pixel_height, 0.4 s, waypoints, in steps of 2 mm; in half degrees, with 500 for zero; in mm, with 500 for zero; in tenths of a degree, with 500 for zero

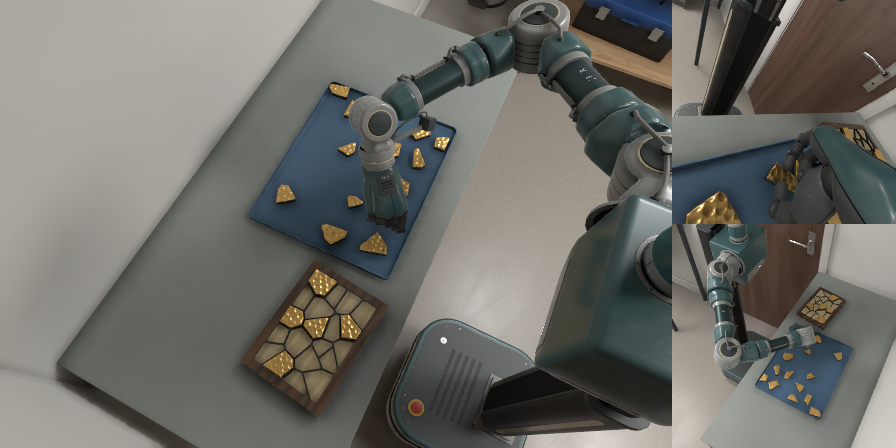R 110 871 418, 0 100 0, 29 0 -96, 7, tips 18 31 107, 19 62 108, 6 44 65, -10 40 58, -21 41 52. Base. Camera 1759, 0 91 42, 100 0 0

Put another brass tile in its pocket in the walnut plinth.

R378227456501563500493t501508496i501492496m500501498r500500500l500500500 B500499500
